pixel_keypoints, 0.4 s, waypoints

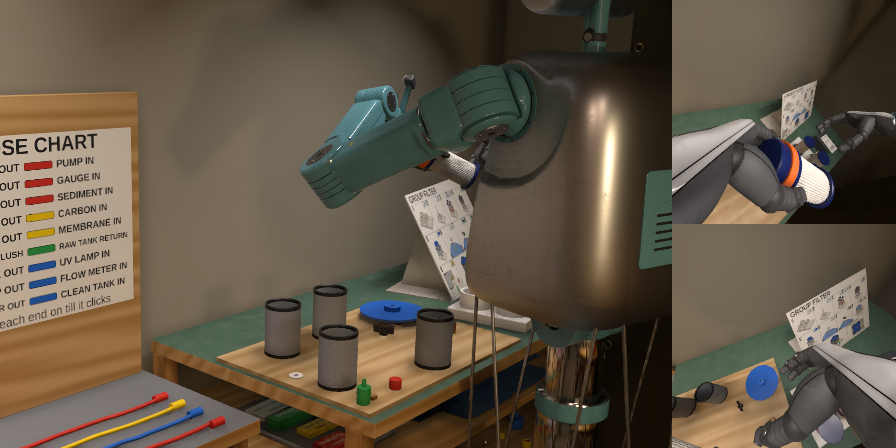R 327 -138 2009, -54 75 -38, -21 32 92, 76, tips 15 1 124, 24 93 126, 7 93 125. L 216 -141 1868, 87 42 24, 37 -25 -89, 46, tips 15 -17 124, 24 -78 125, 7 -78 125. Base. Camera 658, 3 -98 -21

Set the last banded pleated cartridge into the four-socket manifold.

R649330484624342477608381473t500501500i500500500m500500500 L519332479575333497564355486t501483497i499509499m499510498 B500500500
